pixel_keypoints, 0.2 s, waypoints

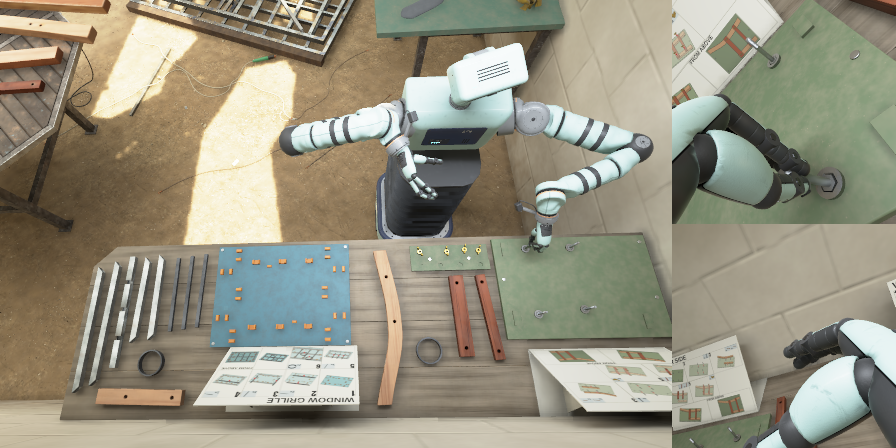R 259 -118 959, 92 33 20, -26 91 -33, 81, tips 13 -10 103, 18 89 104, 3 90 105. L 658 67 1245, 7 35 94, -16 -92 35, 0, tips 12 -31 105, 19 -40 105, 6 -47 106. Base. Camera 2136, -5 -36 -93

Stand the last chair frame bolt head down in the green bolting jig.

R557405500602406500595456500 L710511500692522502695534499t500502500i501495502m500497500
